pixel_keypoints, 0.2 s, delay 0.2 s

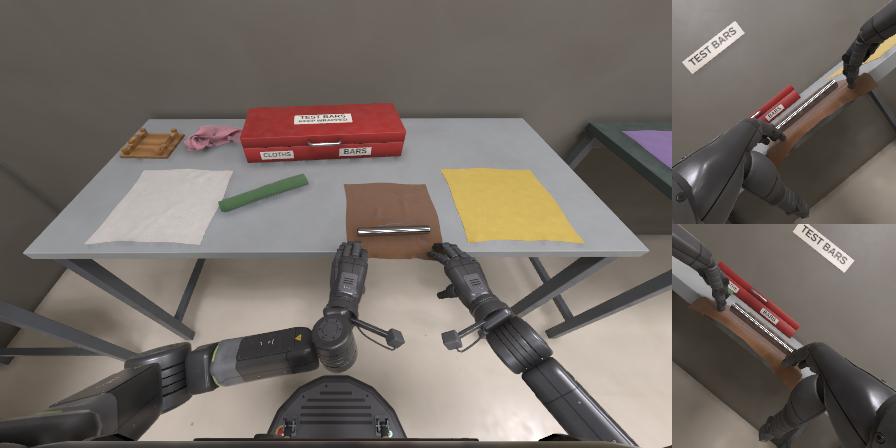R 249 118 619, -12 8 99, -17 -98 6, 95, tips 16 -12 123, 21 92 127, 4 104 126, -13 107 121, -28 102 103. L 55 115 621, 13 7 99, -16 99 -5, 96, tips 15 12 123, 21 -96 127, 4 -106 125, -13 -107 121, -28 -104 102. Base. Head 0 49. Camera 1395, 0 -64 -77

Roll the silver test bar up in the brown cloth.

R629580514599589530595519488t499504501i501510498m500498500r500496500l499500500 L518581510518586525525525487t500496501i500496499m500504500r500504500l500502501 B500500500
